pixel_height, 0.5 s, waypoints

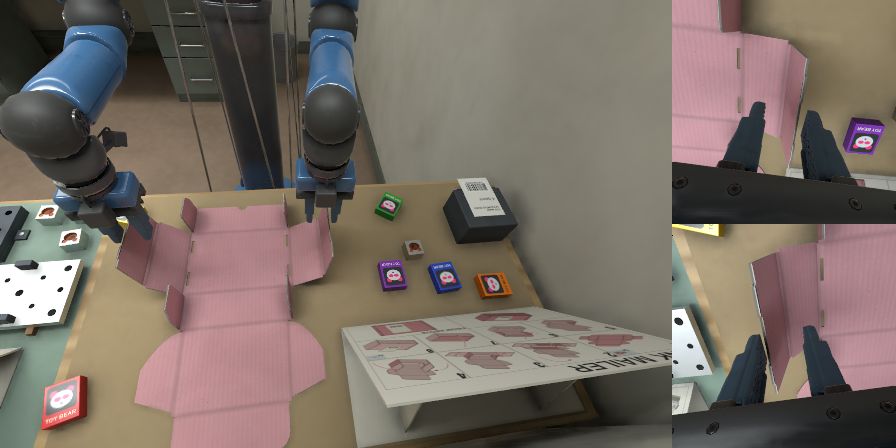R -315 485 294, -1 100 -1, 98 1 18, 36. L 13 486 353, -1 100 0, 100 1 5, 36. Base. Camera 623, 7 83 56, 100 -8 0

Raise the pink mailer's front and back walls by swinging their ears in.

R135250149490430508500 L307191146505571505500 B500500500
